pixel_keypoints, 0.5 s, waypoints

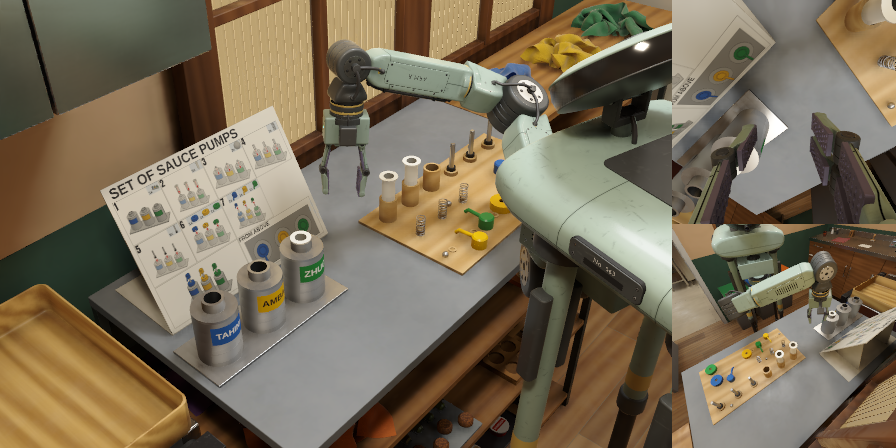R 14 -78 1530, -4 88 47, 100 -1 10, 56. Base. Camera 1042, -3 -80 -60

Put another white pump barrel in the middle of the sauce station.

R567303590549385588583383586 B500500500
